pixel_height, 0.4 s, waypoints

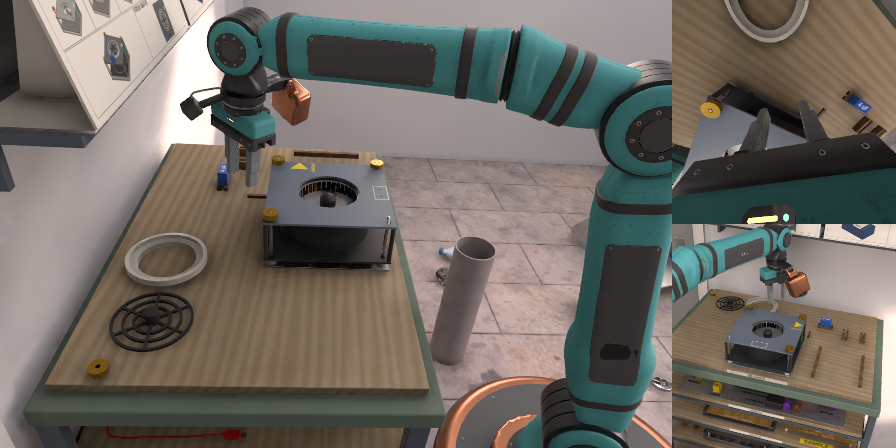R -135 415 754, -6 100 6, -73 -8 68, 41. Camera 560, 4 56 83, 100 -7 0

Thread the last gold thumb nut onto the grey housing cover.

R192232116509454515500
